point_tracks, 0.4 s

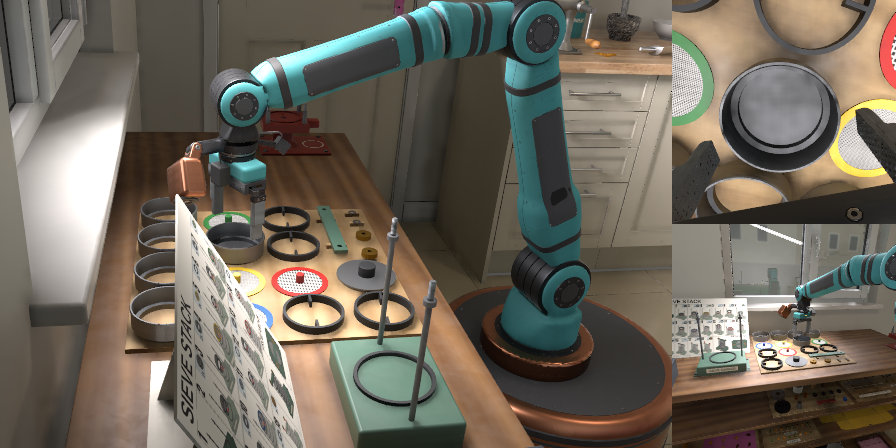R -179 -9 1279, -7 89 44, 66 37 -65, 110. Camera 647, 7 -89 -44
0: (236.2, 155.7, 1.226)
1: (215.2, 205.2, 1.321)
2: (256.7, 232.0, 1.237)

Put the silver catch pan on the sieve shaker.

0: (235.4, 166.3, 1.238)
1: (214.6, 214.7, 1.333)
2: (255.7, 241.8, 1.249)
